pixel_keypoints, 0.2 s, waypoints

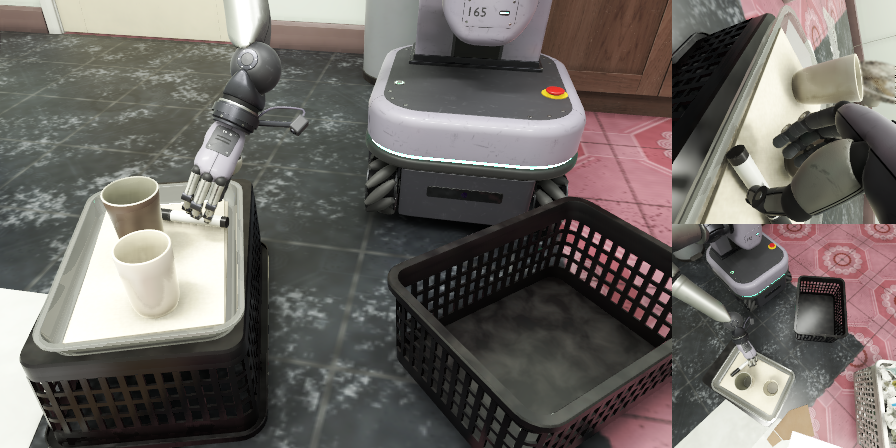R -177 -27 755, -34 72 61, -20 58 -79, 38, tips 13 14 104, 18 65 105, 3 65 105, -10 65 102. Camera 636, 0 -81 -59

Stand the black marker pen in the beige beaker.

R394372505385456507368492503t500500500i500500500m500500500r500501500
